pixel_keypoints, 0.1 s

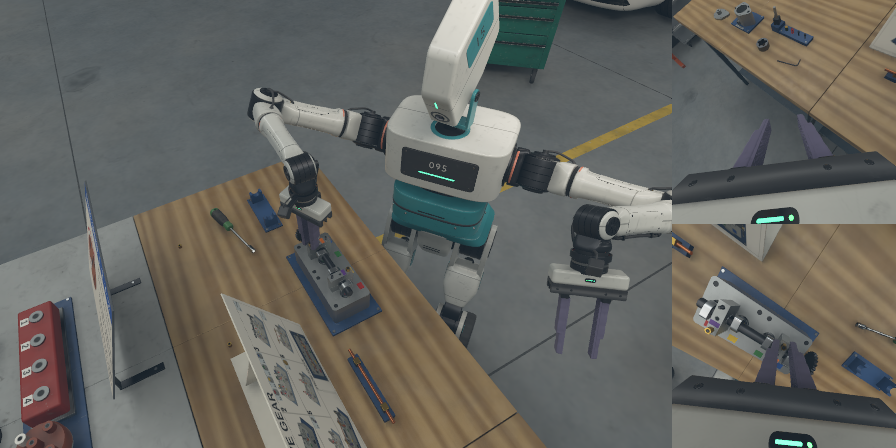R -69 49 1177, 5 67 74, -81 -41 43, 18. L 480 249 873, -2 98 22, -96 -9 27, 50. Base. Camera 1025, -5 -68 -73

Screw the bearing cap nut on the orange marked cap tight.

R470479500480527505467525495 L746600500 B500500500
